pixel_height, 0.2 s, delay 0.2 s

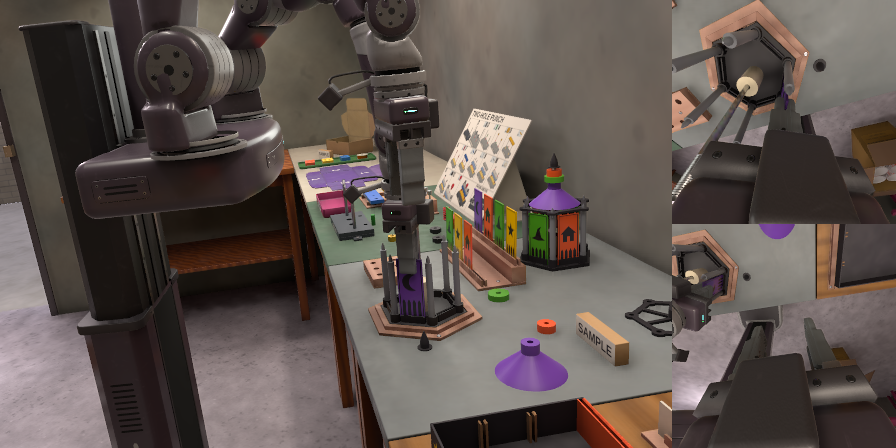R 74 179 759, 0 100 0, 15 0 -99, 52. L 87 355 947, 0 100 0, -39 0 -92, 1. Base. Camera 475, -3 27 96, 99 11 0

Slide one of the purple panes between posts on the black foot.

R406189296 L408270110500500500499 B500500500
